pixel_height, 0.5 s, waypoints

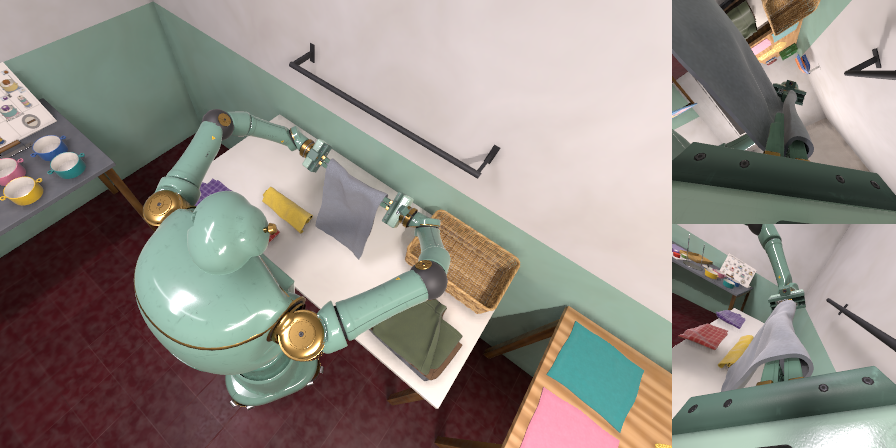R 181 899 653, -76 8 64, 43 -68 60, 3. L 58 903 756, 77 9 -63, 52 -66 54, 3. Base. Camera 1288, 5 86 51, 100 -6 0

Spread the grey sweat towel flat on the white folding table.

R373194389500500500498 L336170385500500500497 B547498501
